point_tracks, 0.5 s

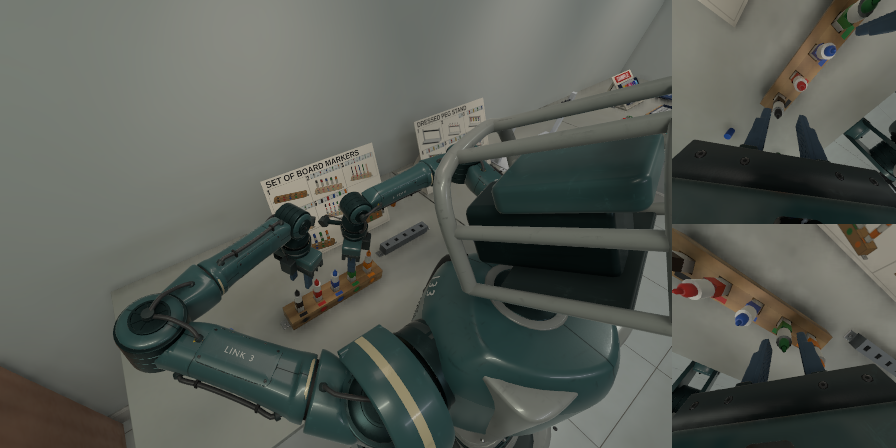R 47 109 863, 1 71 71, 17 -70 70, 36. L -89 141 766, 0 71 71, 85 37 -37, 36. Base. Camera 811, 0 -71 -71
0: (352.9, 232.3, 0.778)
1: (350.1, 268.8, 0.844)
2: (352.7, 253.6, 0.883)
10: (295.7, 247.7, 0.682)
11: (309.1, 283.1, 0.756)
12: (291.4, 273.5, 0.777)
base: (0.000, 0.000, 0.000)

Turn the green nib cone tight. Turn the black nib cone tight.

0: (353.1, 236.8, 0.791)
1: (350.5, 272.4, 0.857)
2: (351.9, 257.1, 0.896)
10: (291.0, 261.4, 0.702)
11: (305.5, 285.0, 0.797)
12: (286.2, 294.6, 0.777)
